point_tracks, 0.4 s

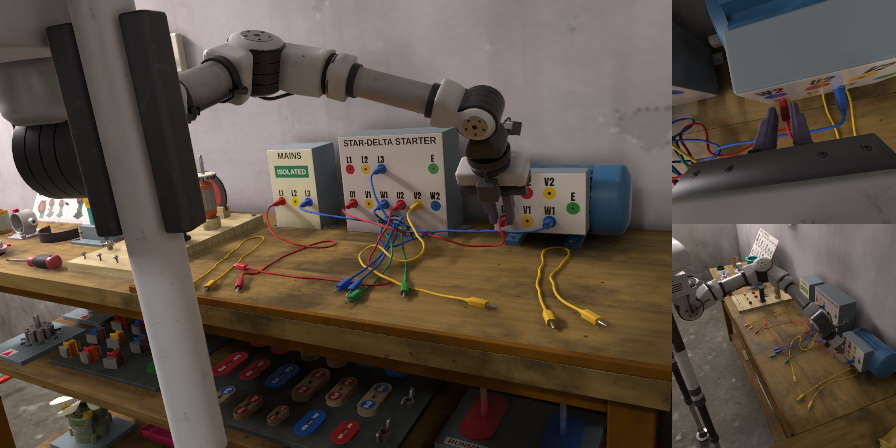R 295 -14 984, 34 69 63, 86 5 -51, 18. Base. Camera 343, -11 -96 -26
0: (489.9, 163.7, 0.908)
1: (490.3, 214.8, 0.994)
2: (511.9, 215.7, 0.974)
base: (0.000, 0.000, 0.000)

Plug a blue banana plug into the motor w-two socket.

0: (491.3, 160.7, 0.901)
1: (487.7, 212.4, 0.989)
2: (513.0, 212.9, 0.969)
